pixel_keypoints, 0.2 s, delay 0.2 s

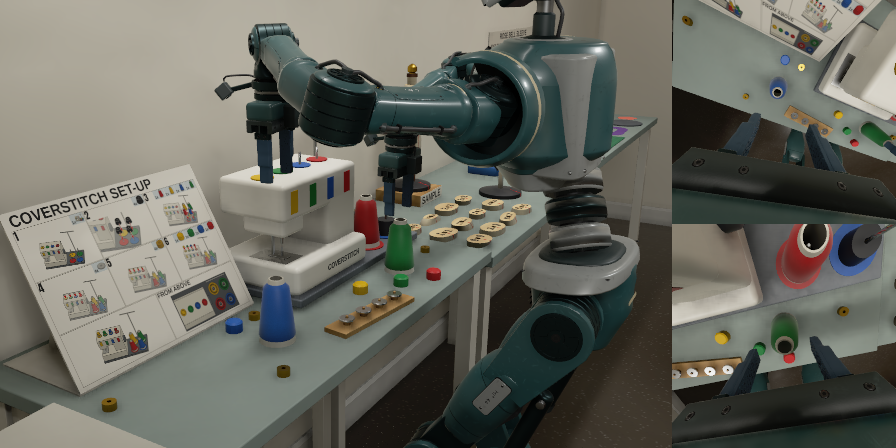R 134 -40 1662, -1 95 30, 53 -25 81, 70. L -99 -89 1293, 2 95 31, 38 -29 88, 64. Base. Camera 599, 0 -96 -30

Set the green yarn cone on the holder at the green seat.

R563390500 L433314491447413491425430490 B500500500
